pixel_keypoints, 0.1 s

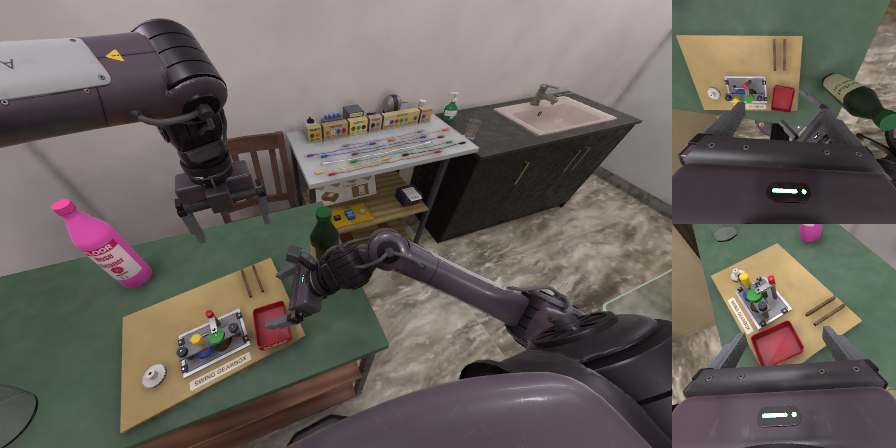R -132 168 583, -77 42 48, 3 -73 68, 110. L -194 3 493, 0 68 73, 92 -29 27, 110. Base. Camera 665, 0 -68 -73

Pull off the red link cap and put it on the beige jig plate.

R479584501437639524445582480 L367446508414508497366530518 B500500500
